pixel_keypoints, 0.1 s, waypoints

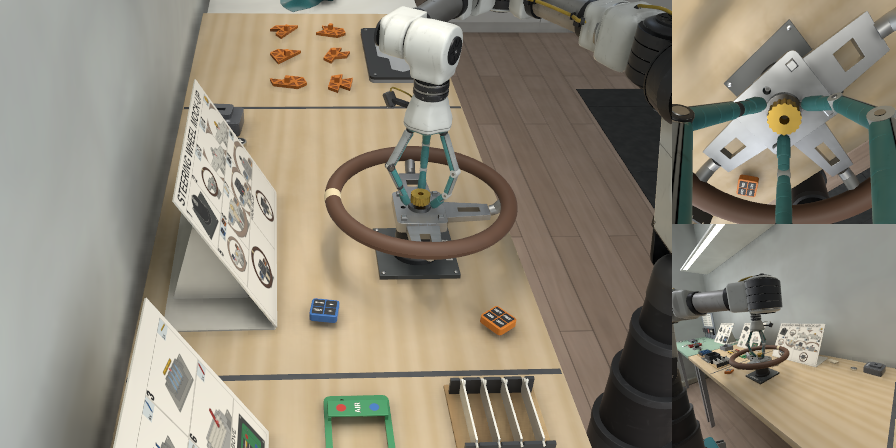R 154 -51 1508, -2 82 57, 93 -20 32, 43, tips 0 -28 199, 24 14 200, -24 14 200. Base. Camera 957, 2 -82 -58

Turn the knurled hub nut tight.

R589371500582472488584442512t500500500i500500500m500500500 B500500500
